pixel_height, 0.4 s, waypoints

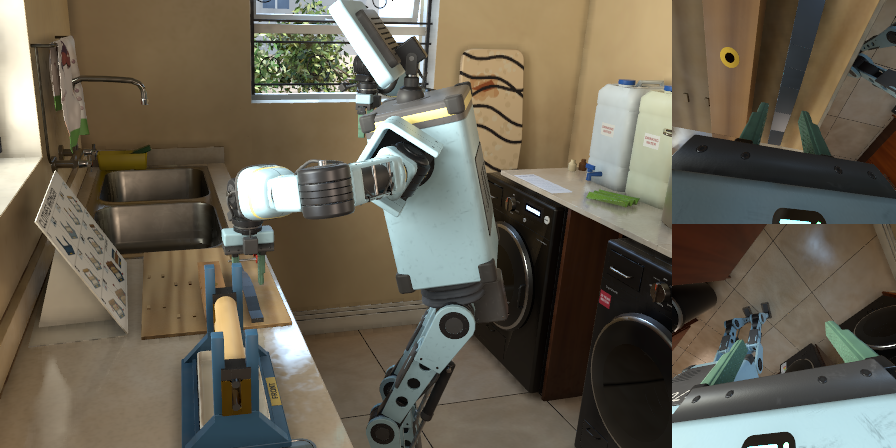R 105 373 2095, 0 100 0, 25 0 97, 110. L -185 597 1384, 1 100 -1, 96 -1 28, 43. Base. Camera 666, 1 31 95, 100 -3 0

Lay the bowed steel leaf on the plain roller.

R365130293500500500500 L245272066501500500500 B500500500
